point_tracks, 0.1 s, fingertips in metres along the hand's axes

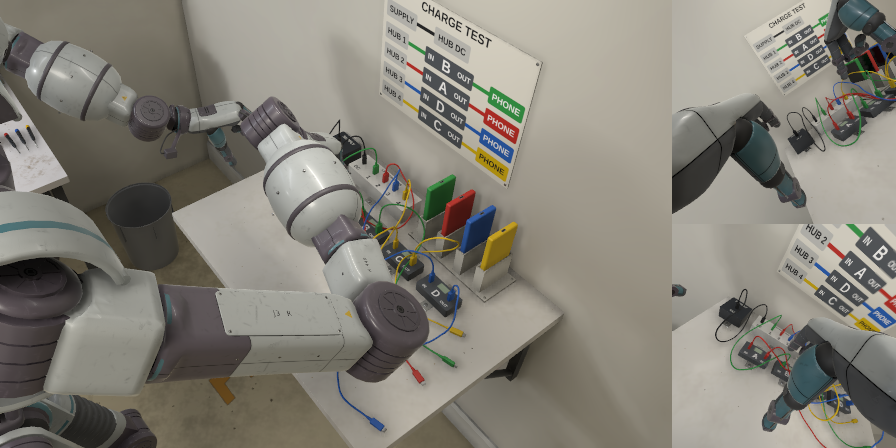R -38 -90 1345, 0 68 73, 81 -43 40, 85, tips 21 -13 152, 22 129 153, 9 55 93. L -202 -200 1496, 53 41 74, -76 61 21, 85, tips 22 14 152, 22 -129 153, 9 -54 93. Base. Camera 1882, 0 -69 -73
0: (316.1, 139.0, 1.258)
1: (297.5, 191.8, 1.324)
2: (336.9, 172.4, 1.366)
3 thumb: (0.021, -0.013, 0.152)
4 index: (0.022, 0.129, 0.153)
5 middle: (0.009, 0.055, 0.093)
10: (218.6, 114.2, 1.406)
11: (236.1, 154.4, 1.507)
12: (267.7, 126.9, 1.484)
13 thumb: (0.022, 0.014, 0.152)
14 index: (0.022, -0.129, 0.153)
15 middle: (0.009, -0.054, 0.093)
base: (0.000, 0.000, 0.000)

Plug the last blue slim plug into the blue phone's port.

0: (320.7, 151.4, 1.232)
1: (303.3, 204.1, 1.300)
2: (339.8, 185.0, 1.340)
3 thumb: (0.021, -0.008, 0.153)
4 index: (0.022, 0.124, 0.154)
5 middle: (0.008, 0.055, 0.093)
10: (222.7, 120.6, 1.385)
11: (242.1, 162.1, 1.478)
12: (270.5, 136.8, 1.462)
13 thumb: (0.022, 0.003, 0.154)
14 index: (0.022, -0.123, 0.155)
